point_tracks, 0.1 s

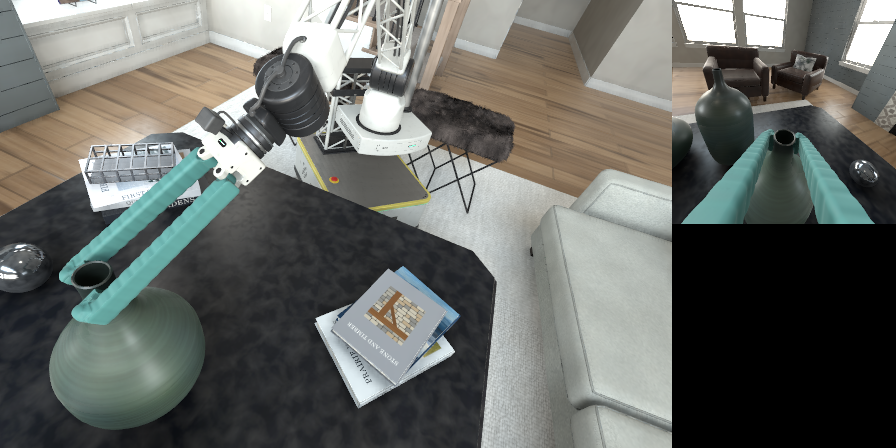R -357 95 494, -72 70 -4, -63 -62 48, 48. Camera 1286, 16 -70 -70
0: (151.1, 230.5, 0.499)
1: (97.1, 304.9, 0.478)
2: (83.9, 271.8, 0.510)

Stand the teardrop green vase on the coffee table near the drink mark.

0: (163.2, 218.1, 0.509)
1: (109.8, 287.7, 0.492)
2: (98.7, 260.1, 0.520)
